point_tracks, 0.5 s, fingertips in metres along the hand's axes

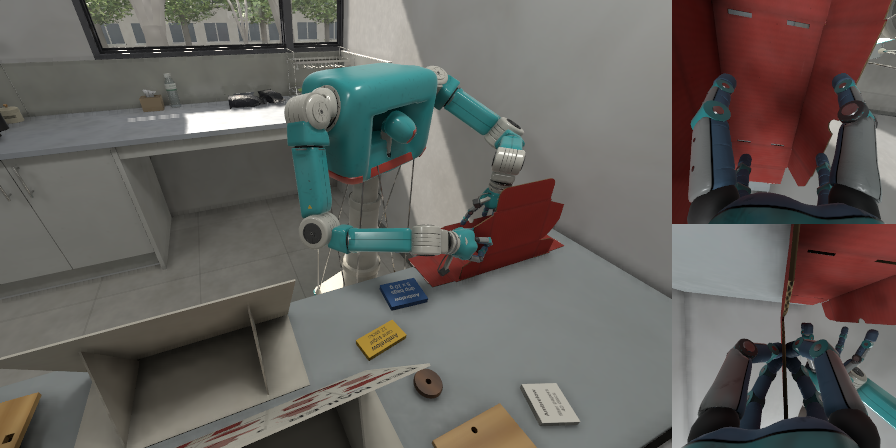R 405 59 831, 88 9 47, -8 -94 33, 3, tips 0 -8 120, 8 0 119, 0 8 119, -8 0 119. L 477 3 954, 2 82 57, -96 -14 23, 126, tips 0 71 124, 70 0 124, 0 -71 124, -69 0 125. Base. Camera 630, 0 -82 -57
0: (452.0, 241.9, 0.775)
1: (483.6, 248.4, 0.828)
2: (481.6, 240.4, 0.835)
3 thumb: (0.000, -0.008, 0.120)
4 index: (0.008, 0.000, 0.119)
5 middle: (0.000, 0.008, 0.119)
6 ring: (-0.008, 0.000, 0.119)
10: (497.3, 190.2, 0.886)
11: (461.8, 220.8, 0.971)
12: (511.9, 227.1, 0.937)
13 thumb: (0.000, 0.071, 0.124)
14 index: (0.070, 0.000, 0.124)
15 middle: (0.000, -0.071, 0.124)
16 ring: (-0.069, 0.000, 0.125)
base: (0.000, 0.000, 0.000)

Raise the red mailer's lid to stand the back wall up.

0: (451.4, 242.1, 0.778)
1: (482.4, 248.3, 0.832)
2: (480.6, 241.4, 0.839)
3 thumb: (0.000, 0.006, 0.110)
4 index: (-0.014, 0.000, 0.101)
5 middle: (0.000, -0.014, 0.101)
6 ring: (0.016, 0.000, 0.101)
10: (494.1, 177.9, 0.882)
11: (458.9, 210.5, 0.963)
12: (508.5, 214.6, 0.939)
13 thumb: (0.000, 0.073, 0.124)
14 index: (0.073, 0.000, 0.123)
15 middle: (0.000, -0.073, 0.123)
16 ring: (-0.073, 0.000, 0.124)
